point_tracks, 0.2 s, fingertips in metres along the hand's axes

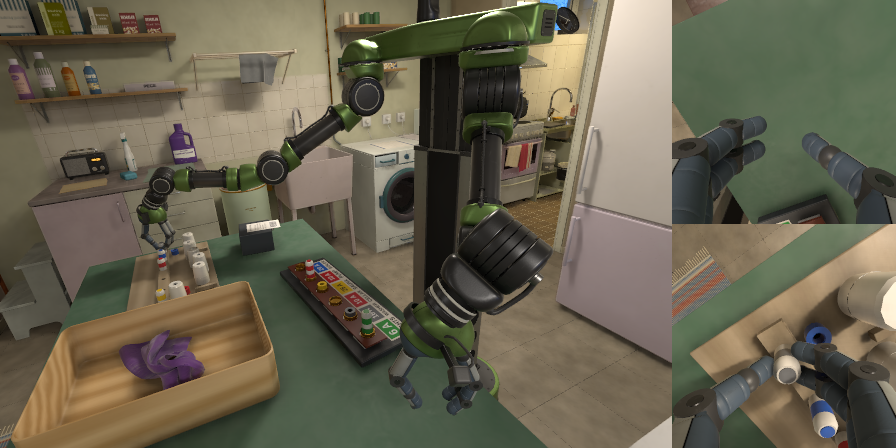R -602 73 1200, 8 92 38, 100 -6 -6, 13, tips 0 -15 145, 12 14 146, -12 14 146. L 135 241 484, 7 92 38, -100 6 5, 30, tips 0 24 145, 12 -23 147, -12 -23 147. Base. Camera 529, -7 -92 -38
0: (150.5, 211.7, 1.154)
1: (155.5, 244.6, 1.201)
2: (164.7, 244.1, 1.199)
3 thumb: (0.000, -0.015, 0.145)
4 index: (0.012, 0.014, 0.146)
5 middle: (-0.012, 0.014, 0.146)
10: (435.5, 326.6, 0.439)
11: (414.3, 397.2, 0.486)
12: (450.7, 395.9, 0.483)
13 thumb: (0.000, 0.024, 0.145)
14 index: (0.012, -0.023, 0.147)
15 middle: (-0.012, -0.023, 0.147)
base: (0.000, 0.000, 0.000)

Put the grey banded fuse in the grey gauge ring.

0: (150.3, 210.3, 1.153)
1: (157.1, 243.2, 1.199)
2: (162.8, 242.9, 1.197)
3 thumb: (0.000, -0.007, 0.142)
4 index: (0.012, 0.008, 0.144)
5 middle: (-0.012, 0.007, 0.144)
10: (435.4, 326.3, 0.439)
11: (414.2, 397.0, 0.486)
12: (450.6, 395.7, 0.483)
13 thumb: (0.000, 0.024, 0.146)
